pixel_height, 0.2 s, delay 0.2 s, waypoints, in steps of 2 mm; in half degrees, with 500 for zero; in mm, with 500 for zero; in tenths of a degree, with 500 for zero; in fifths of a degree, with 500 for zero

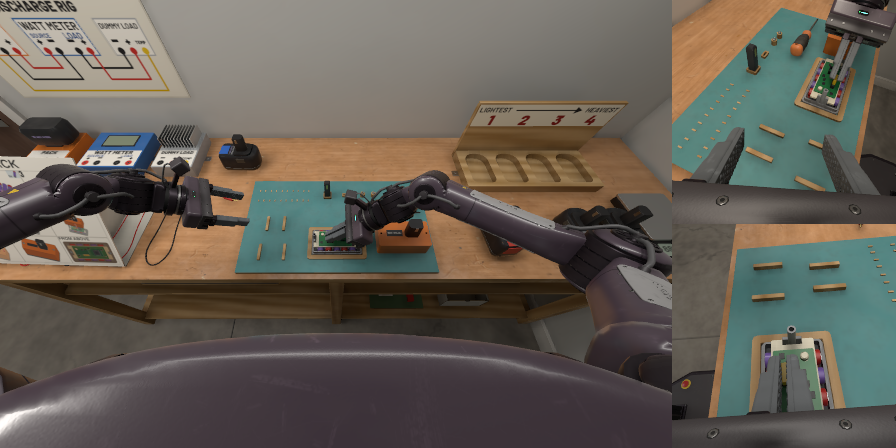R -14 579 322, -73 68 0, -1 -1 100, 5. L -233 488 350, 74 61 27, 35 0 -94, 73. Base. Head 0 58. Camera 1530, 0 85 53, 100 0 0

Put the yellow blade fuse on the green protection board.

R330239465499501498495 L239207521500500500500 B500500500 E499500
